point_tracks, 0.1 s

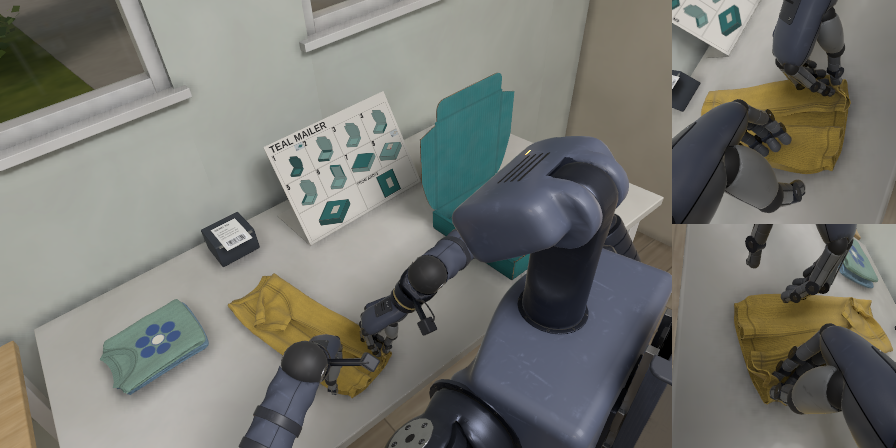R 99 268 1039, 14 76 63, -99 13 6, 0, tips 15 40 125, 21 56 127, 2 53 126, -13 47 122, -28 49 109. L -2 303 964, 14 76 63, -6 64 -76, 42, tips 15 -18 125, 21 -75 125, 4 -75 125, -13 -76 121, -28 -78 109. Base. Camera 902, -14 -76 -63
0: (376.2, 311.6, 0.963)
1: (385.7, 347.1, 1.039)
2: (376.5, 348.1, 1.040)
3: (0.015, 0.040, 0.125)
4: (0.021, 0.056, 0.127)
5: (0.002, 0.053, 0.126)
6: (-0.013, 0.047, 0.122)
7: (-0.028, 0.049, 0.109)
10: (325.0, 337.7, 0.888)
11: (333.1, 388.5, 0.940)
12: (335.0, 361.2, 0.987)
13: (0.015, -0.018, 0.125)
14: (0.021, -0.075, 0.125)
15: (0.004, -0.075, 0.125)
16: (-0.013, -0.076, 0.121)
17: (-0.028, -0.078, 0.109)
base: (0.000, 0.000, 0.000)

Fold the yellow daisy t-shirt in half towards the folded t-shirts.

0: (376.1, 311.7, 0.964)
1: (385.7, 347.1, 1.039)
2: (376.4, 348.2, 1.040)
3: (0.021, 0.085, 0.098)
4: (0.019, 0.029, 0.114)
5: (0.005, 0.039, 0.118)
7: (-0.028, 0.050, 0.109)
10: (328.2, 336.7, 0.893)
11: (336.4, 385.7, 0.948)
12: (337.2, 360.5, 0.991)
13: (0.016, -0.024, 0.124)
14: (0.021, -0.074, 0.125)
15: (0.004, -0.074, 0.125)
16: (-0.013, -0.074, 0.121)
17: (-0.028, -0.076, 0.109)
